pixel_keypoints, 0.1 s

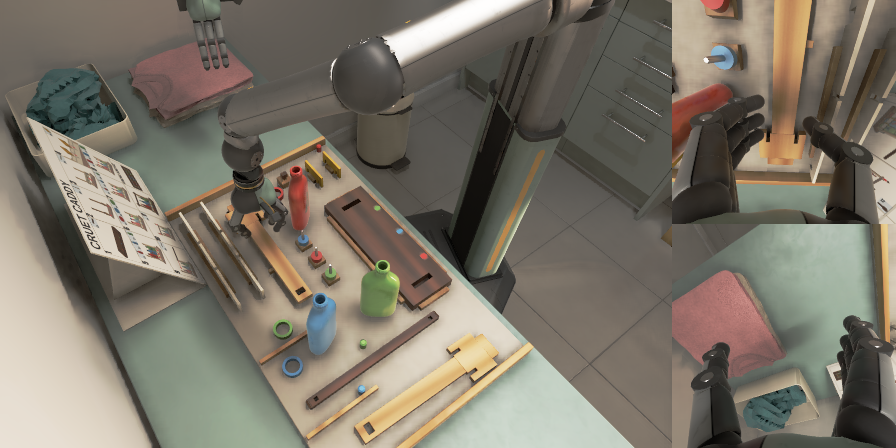R -310 -450 1226, 0 60 80, 24 78 -58, 126, tips 0 -75 145, 23 74 147, 0 74 147, -23 74 147. L -171 4 1089, 0 60 80, -83 45 -33, 44, tips 0 31 144, 23 -31 147, 0 -31 147, -23 -31 147. Base. Camera 949, -1 -60 -80

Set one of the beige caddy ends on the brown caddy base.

R367164500r500500500 L417462521413521520435504518t500498500i500501500m500501500r500502500
